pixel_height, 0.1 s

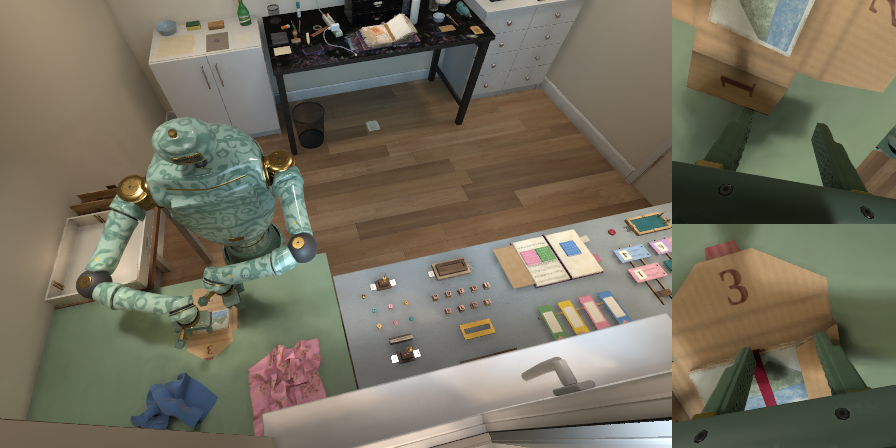R -525 1175 328, -9 99 -6, -98 -10 -16, 57. L -398 1156 440, 6 100 7, -37 -5 93, 56. Base. Camera 1203, -3 84 55, 100 4 0

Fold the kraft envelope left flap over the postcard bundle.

R200331023500500501501 L236299040500495504499 B500500500
